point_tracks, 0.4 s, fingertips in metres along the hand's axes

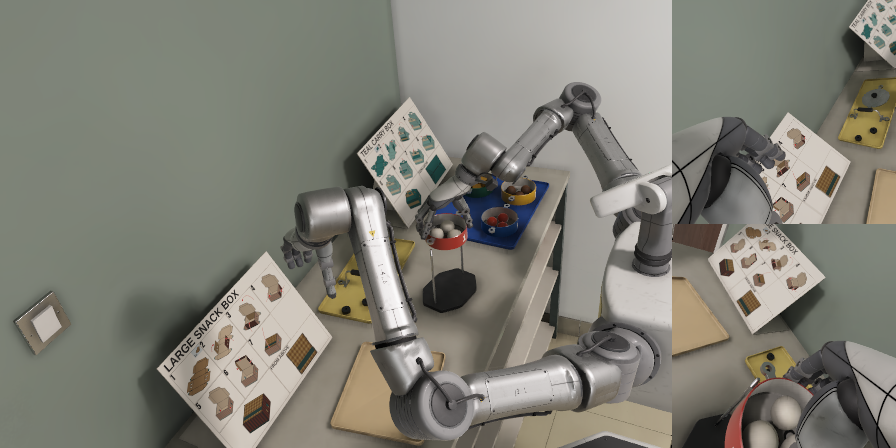R 289 14 1618, 16 81 57, -99 16 5, 104, tips 9 -10 133, 25 113 135, 6 114 135, -11 113 131. L -34 96 1189, 15 81 57, 51 43 -74, 104, tips 9 10 133, 25 -112 135, 7 -113 135, -11 -113 131. Base. Camera 1995, -15 -81 -56
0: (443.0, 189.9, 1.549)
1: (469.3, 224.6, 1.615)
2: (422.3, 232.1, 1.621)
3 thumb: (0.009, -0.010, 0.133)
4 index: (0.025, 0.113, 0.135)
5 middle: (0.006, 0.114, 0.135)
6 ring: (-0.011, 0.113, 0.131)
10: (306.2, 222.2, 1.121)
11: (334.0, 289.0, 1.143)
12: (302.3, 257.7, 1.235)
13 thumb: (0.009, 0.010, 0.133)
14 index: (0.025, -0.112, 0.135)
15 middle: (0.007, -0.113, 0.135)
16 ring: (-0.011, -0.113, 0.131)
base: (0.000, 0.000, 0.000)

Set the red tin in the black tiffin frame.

0: (443.5, 192.4, 1.553)
1: (467.6, 227.2, 1.619)
2: (424.8, 234.1, 1.624)
3 thumb: (0.008, 0.010, 0.136)
4 index: (0.024, 0.102, 0.138)
5 middle: (0.006, 0.107, 0.135)
6 ring: (-0.011, 0.110, 0.132)
10: (306.4, 222.1, 1.121)
11: (334.2, 288.9, 1.143)
12: (302.4, 257.6, 1.235)
